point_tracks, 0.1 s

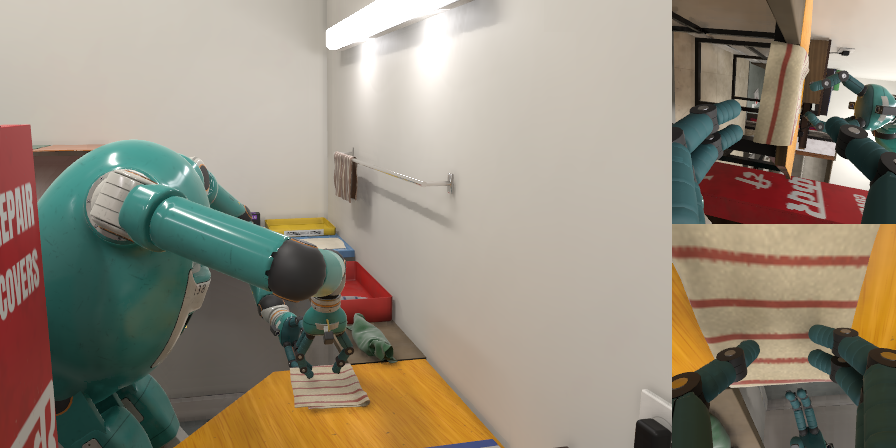R -28 301 1355, -5 93 37, -99 2 -17, 40, tips 0 -29 146, 12 28 147, -12 28 146. L -71 302 1532, 43 33 -84, 9 -94 -32, 70, tips 0 44 146, 12 -43 147, -12 -43 147. Base. Camera 1276, 0 -98 -18
0: (324.1, 316.5, 1.310)
1: (335.9, 365.6, 1.360)
2: (307.5, 367.2, 1.350)
3: (0.000, -0.029, 0.146)
4: (0.012, 0.028, 0.147)
5: (-0.012, 0.028, 0.146)
10: (286.4, 327.0, 1.632)
11: (306.5, 333.7, 1.517)
12: (303.6, 366.9, 1.546)
13: (0.000, 0.044, 0.146)
14: (0.012, -0.043, 0.147)
15: (-0.012, -0.043, 0.147)
base: (0.000, 0.000, 0.000)

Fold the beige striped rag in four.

0: (324.2, 316.5, 1.310)
1: (335.9, 365.6, 1.360)
2: (307.5, 367.2, 1.349)
3: (0.000, -0.029, 0.145)
10: (288.1, 330.0, 1.624)
11: (308.5, 337.1, 1.509)
12: (305.6, 370.4, 1.538)
